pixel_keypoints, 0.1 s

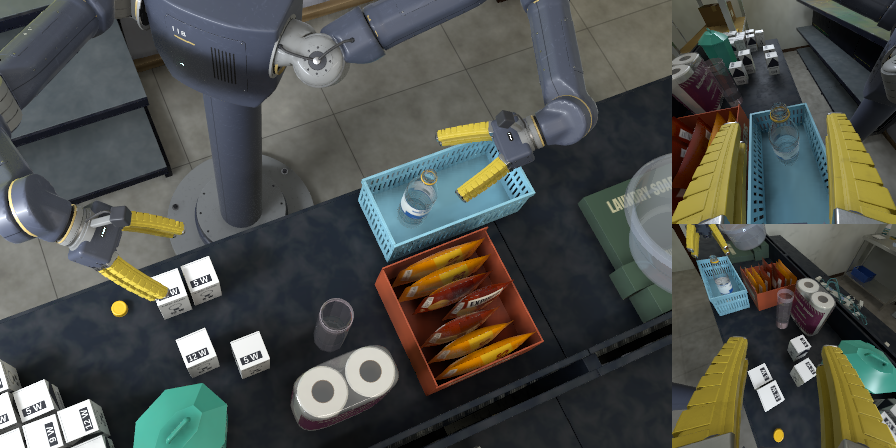R -271 63 1223, 76 36 55, -16 91 -37, 87. L 218 -108 1447, -89 37 26, -28 -90 32, 98. Camera 1500, 9 -36 -93

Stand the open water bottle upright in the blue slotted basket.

R266518500342513499327600501 L680368481612366488628443489
